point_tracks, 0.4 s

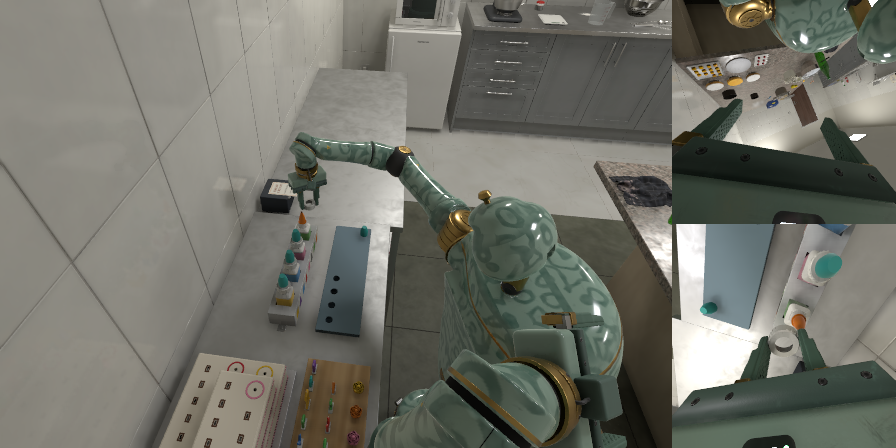R -88 -68 1273, 1 73 68, -91 29 -31, 38. L 282 166 419, 81 11 58, -4 -97 24, 110. Base. Camera 1846, 0 -72 -69
0: (306.0, 171.9, 1.191)
1: (316.3, 199.7, 1.282)
2: (299.6, 204.7, 1.264)
10: (542.6, 394.3, 0.350)
11: (587.3, 315.9, 0.435)
12: (610.9, 445.5, 0.404)
base: (0.000, 0.000, 0.000)

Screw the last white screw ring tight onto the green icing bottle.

0: (297.8, 176.0, 1.189)
1: (307.6, 203.3, 1.281)
2: (292.8, 208.5, 1.263)
10: (541.9, 394.3, 0.350)
11: (586.8, 315.8, 0.435)
12: (610.4, 445.5, 0.404)
